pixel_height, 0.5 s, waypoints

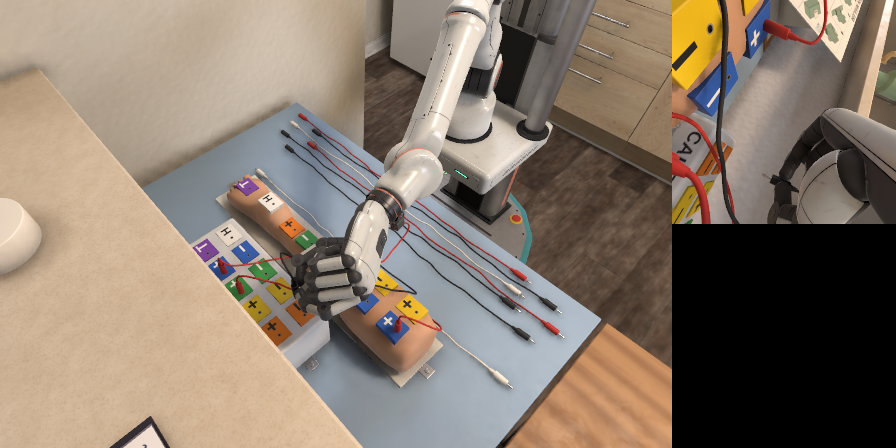R -95 646 372, -94 26 -20, 21 0 -98, 0, tips 25 52 155, 26 77 157, 9 64 88, -15 62 78, -31 60 71. Base. Camera 860, -3 79 62, 100 3 0

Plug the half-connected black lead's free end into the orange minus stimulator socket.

R298306152502500501501t502513494i503488493m500500501r500500500l501500501 B500500500
